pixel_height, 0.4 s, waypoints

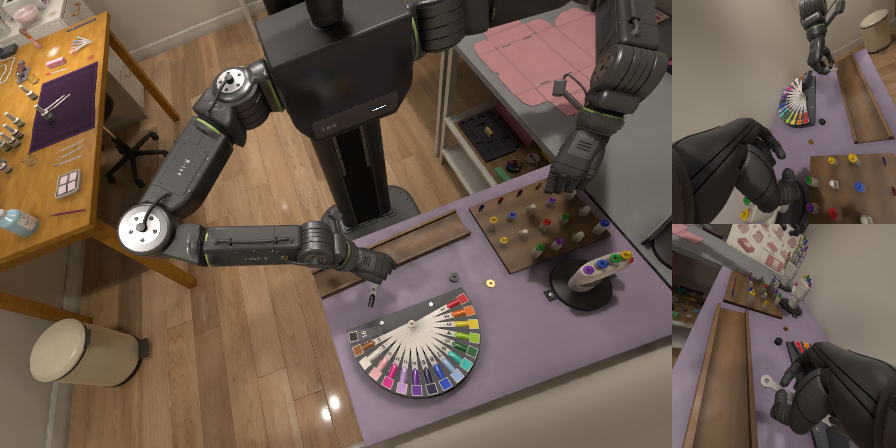R -51 732 288, 5 98 17, 96 0 -29, 0, tips 14 29 91, 15 47 92, 5 37 58, -8 34 52, -18 33 47. L 289 599 374, 0 100 0, 59 0 81, 7, tips 14 -25 91, 15 -53 92, 6 -36 63, -8 -34 55, -18 -33 50. Base. Camera 809, -18 86 48, 98 20 0

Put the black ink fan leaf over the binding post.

R389291077498562499499t500503499i501497498m500500500r500500500l500500500 L552183210500500500499t500500500i500500500m500500500r500500500l500500499 B500500500
